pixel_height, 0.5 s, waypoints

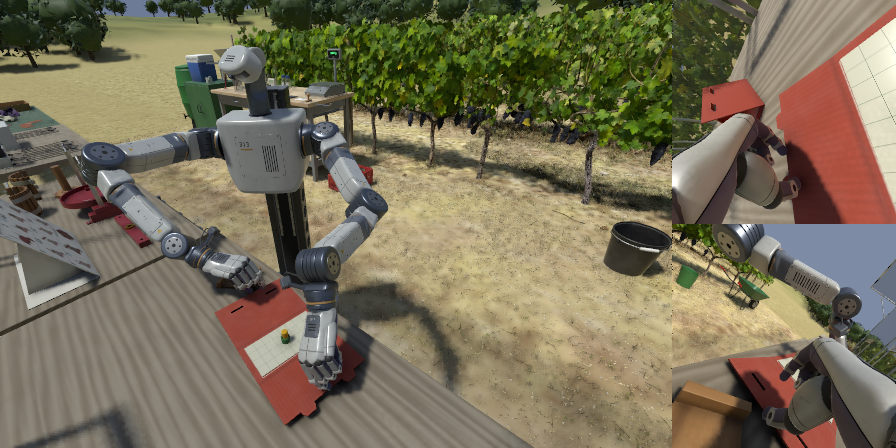R -245 571 606, 48 87 -13, 84 -50 -24, 25, tips 18 16 125, 15 69 125, 7 44 74, -10 40 66, -21 39 60. L -36 582 361, 40 91 -13, 45 -6 89, 19, tips 15 -24 124, 14 -72 126, 6 -43 74, -10 -40 66, -22 -39 60. Base. Camera 612, -3 53 85, 100 5 0

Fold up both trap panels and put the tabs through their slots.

R254278078499500499480t491521496i500500500m500500500r500500500l500500499 L327361057500501501485t500499500i503513498m500500500r500500500l500500500 B500500500
